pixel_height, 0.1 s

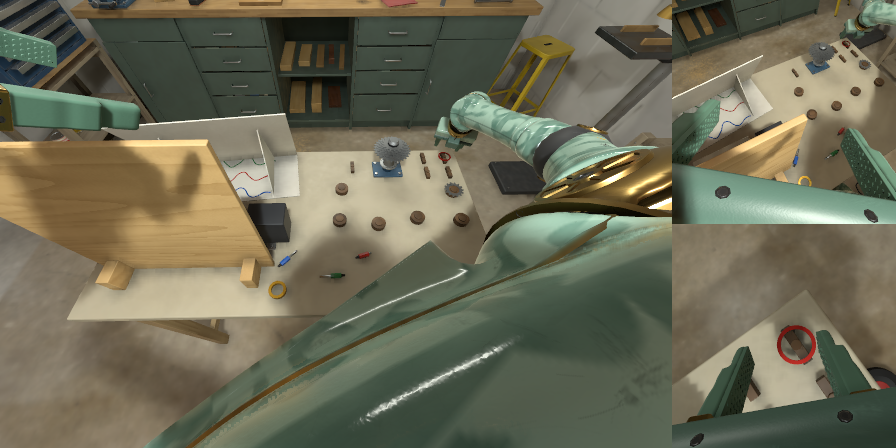R 375 553 659, 17 88 44, 93 1 -38, 57. L -227 114 218, 38 61 69, 80 15 -58, 110. Base. Camera 620, 0 85 53, 100 0 0

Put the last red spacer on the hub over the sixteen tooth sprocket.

R448146057501500500500 L075081506 B500500500
